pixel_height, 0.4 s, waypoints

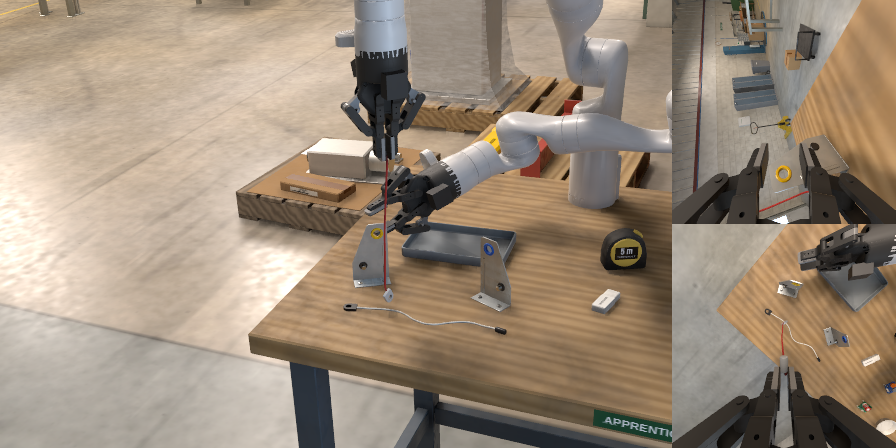R 42 456 1225, 0 100 -1, 94 1 35, 7. L 36 664 1407, -86 25 -44, 27 96 2, 35. Camera 758, -3 43 90, 100 7 0

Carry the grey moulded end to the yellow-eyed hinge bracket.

R416139290501514500493 L381216094500500500500
